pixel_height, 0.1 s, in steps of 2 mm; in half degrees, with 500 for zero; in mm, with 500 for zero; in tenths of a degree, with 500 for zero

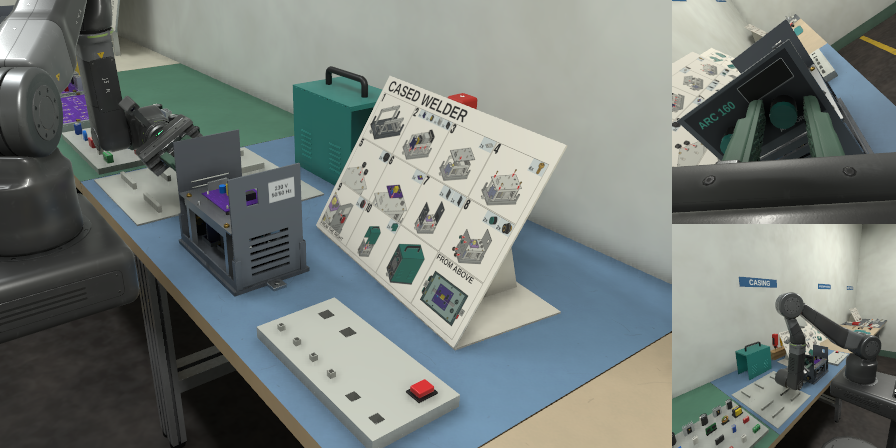R -250 394 1059, 57 0 -82, -71 50 -49, 32. Base. Camera 1339, 0 44 90, 100 0 0

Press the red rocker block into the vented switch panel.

R186155473500500500500 B500500500
